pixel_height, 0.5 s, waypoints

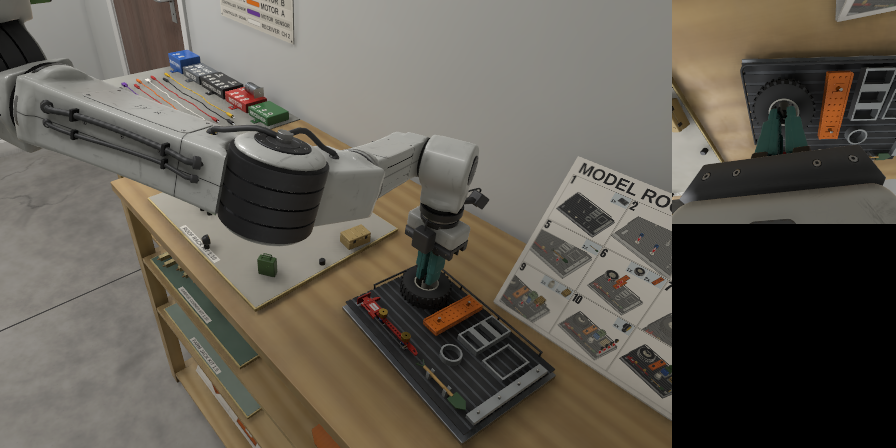R 185 575 622, 0 100 0, 67 0 -74, 11. Base. Camera 649, 2 60 80, 100 -3 0

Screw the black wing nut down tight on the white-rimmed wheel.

R427272073500551500495
